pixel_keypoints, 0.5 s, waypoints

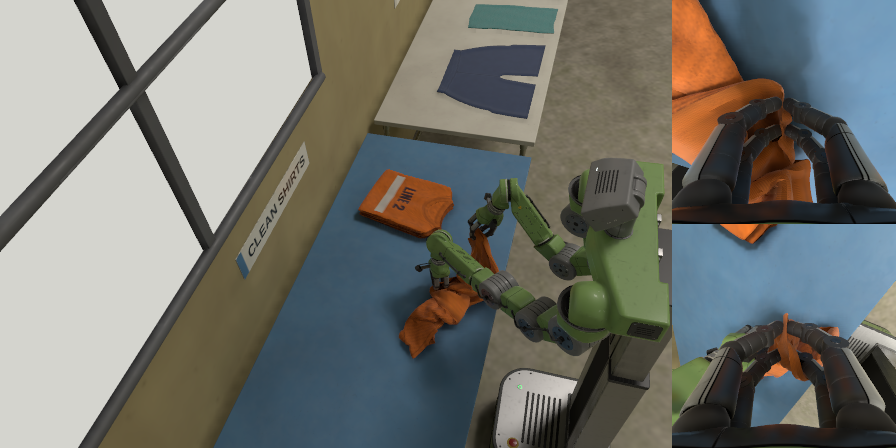R 516 35 2081, -25 58 77, 97 13 21, 0, tips 19 -6 147, 18 9 148, -18 8 148, -18 -7 147. L 397 226 2175, 13 64 76, -14 -74 65, 0, tips 18 6 147, 18 -10 148, -18 -9 148, -18 8 148. Base. Camera 2710, -13 -64 -76

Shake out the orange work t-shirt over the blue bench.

R651482495633510496638511496t499536474i500451460m500452459r500547460 L601559469599582472601588472t500465474i500550459m500550458r500450457 B500500500
